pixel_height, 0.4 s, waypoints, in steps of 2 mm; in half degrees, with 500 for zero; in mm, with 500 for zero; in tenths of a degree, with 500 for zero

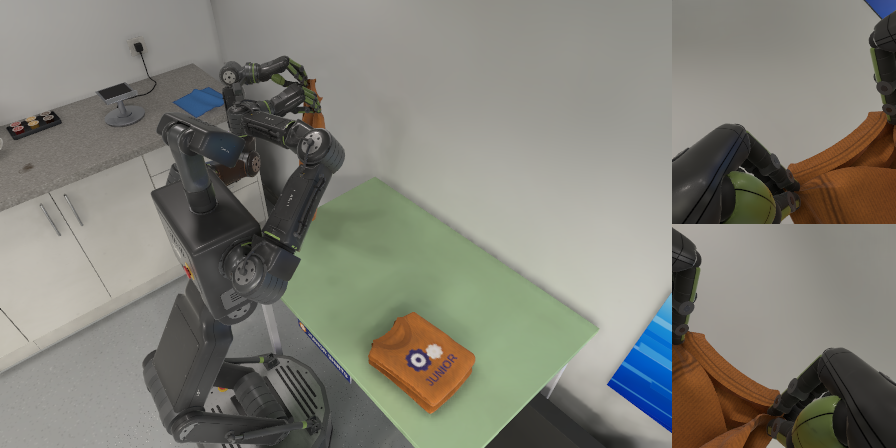R -95 665 1213, 69 61 38, 54 -79 29, 0, tips 15 37 124, 21 49 125, 4 48 124, -13 47 122, -27 49 109. L -132 664 1355, 79 61 -1, -61 79 -3, 0, tips 16 -40 124, 21 -52 126, 3 -51 124, -13 -47 122, -28 -49 109. Base. Camera 1986, -3 68 73, 100 4 0

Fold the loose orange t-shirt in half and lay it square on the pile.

R313106661500500500500t505542476i497475486m501490494r500501500l500500500 L302083661500500500500t505460476i498526487m501509495r500500500l500500500 B487496420
